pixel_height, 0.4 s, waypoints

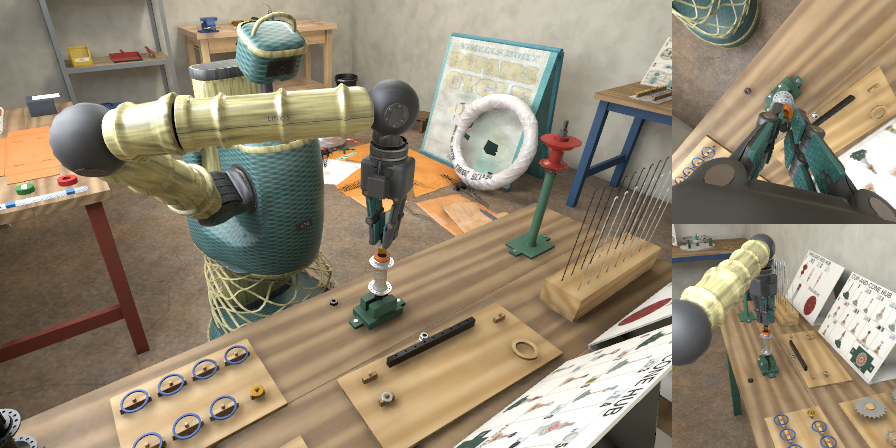R 91 418 655, 1 100 -1, 88 -1 -47, 13. Base. Camera 622, 0 52 85, 100 0 0

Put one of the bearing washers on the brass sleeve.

R383236193500500500494 B500500500
